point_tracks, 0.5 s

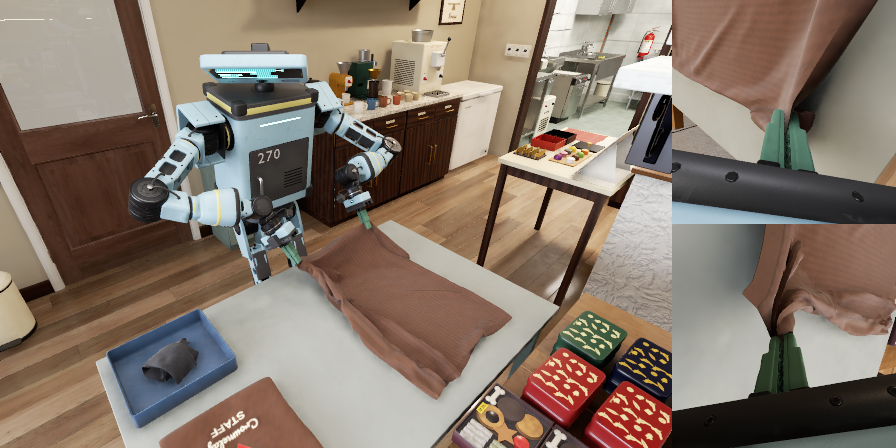R -130 117 1210, 54 81 24, 77 -35 -54, 2. L 118 7 1399, 37 93 4, -53 18 83, 3. Base. Camera 1649, 0 -86 -51
0: (274.1, 229.2, 1.181)
1: (293.0, 259.7, 1.216)
2: (297.8, 257.7, 1.204)
10: (354.4, 195.5, 1.395)
11: (364.4, 225.5, 1.408)
12: (368.0, 224.4, 1.390)
base: (0.000, 0.000, 0.000)

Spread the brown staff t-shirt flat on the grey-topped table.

0: (267.6, 237.0, 1.241)
1: (284.7, 265.8, 1.280)
2: (288.9, 264.4, 1.270)
10: (345.3, 203.5, 1.454)
11: (354.2, 232.3, 1.472)
12: (357.2, 231.7, 1.456)
